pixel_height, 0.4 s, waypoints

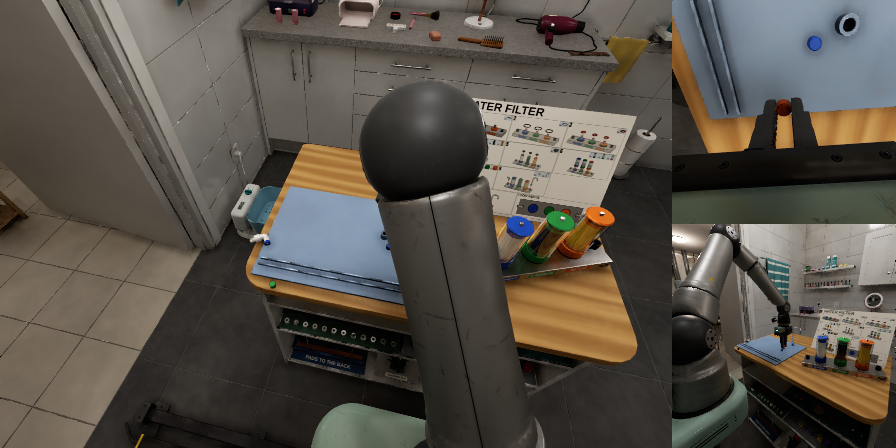R 181 638 457, 0 100 0, 21 0 98, 14. Base. Camera 712, 0 77 64, 100 0 0

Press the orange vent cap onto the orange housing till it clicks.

R433224160500500500486 B500500500
